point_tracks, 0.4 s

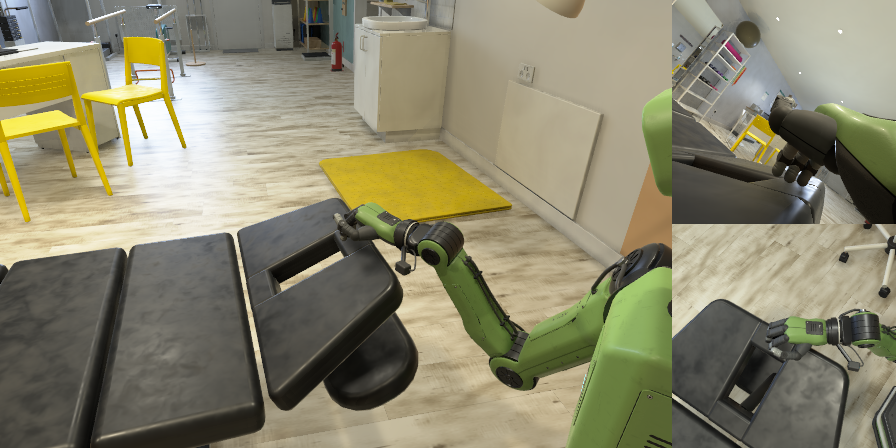R 24 28 998, -54 38 75, -52 -85 5, 0, tips 55 91 68, 21 49 123, 4 50 121, -12 54 120. Camera 1187, -1 -88 -47
0: (380.4, 214.3, 0.908)
1: (348.5, 240.1, 0.997)
2: (343.7, 232.2, 0.998)
3: (0.055, 0.091, 0.068)
4: (0.021, 0.049, 0.123)
5: (0.004, 0.050, 0.121)
6: (-0.012, 0.054, 0.120)

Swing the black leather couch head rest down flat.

0: (391.4, 246.0, 0.952)
1: (357.7, 266.8, 1.039)
2: (353.2, 259.2, 1.040)
5: (0.005, 0.050, 0.123)
6: (-0.010, 0.039, 0.113)
